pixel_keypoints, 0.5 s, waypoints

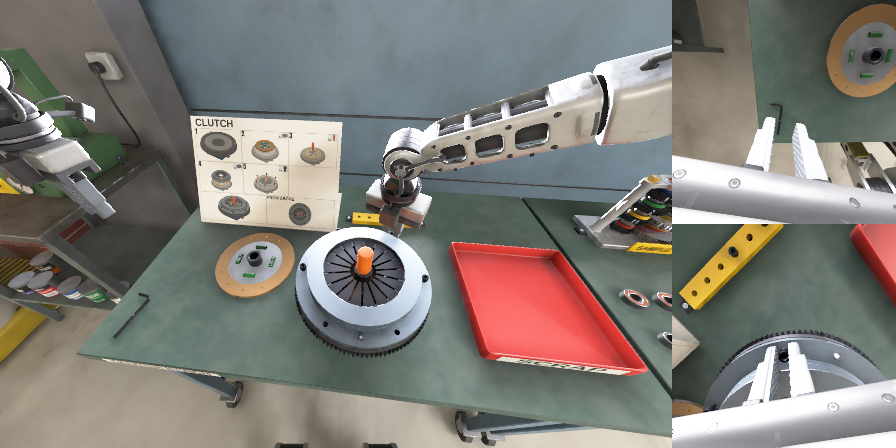R 127 18 510, 10 60 80, 84 38 -39, 12. L -419 -28 394, 0 71 70, 94 24 -24, 22. Base. Head 0 45. Camera 491, 0 -71 -71

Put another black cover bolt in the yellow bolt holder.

R567430456554489461562494471 B500500500
